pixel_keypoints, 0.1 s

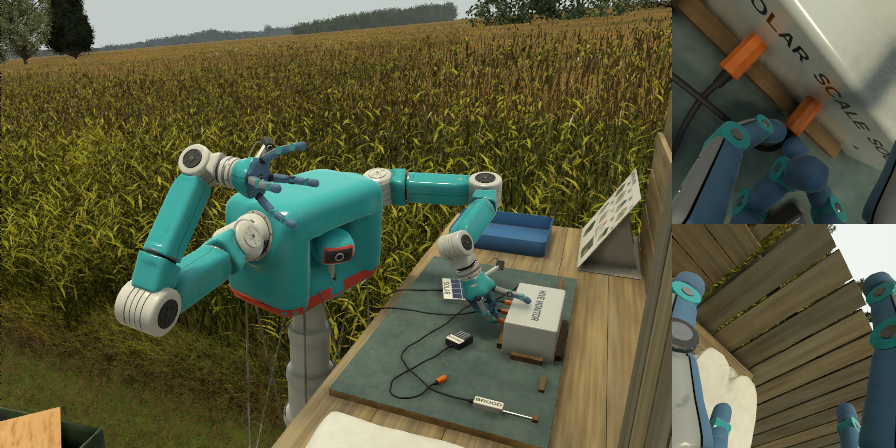R -74 -70 1067, 90 20 -39, -42 13 -90, 126, tips 0 -73 123, 72 0 123, 0 72 123, -72 0 123. L 405 241 1490, 48 87 10, 79 -38 -48, 67, tips 0 98 106, 7 0 122, 0 17 79, -7 0 121. Base. Camera 783, 0 -94 -33

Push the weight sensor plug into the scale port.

R406425499478439499441447499 L634577500674628499641646501t500500500i482500488m500500500r516500491 B500500500
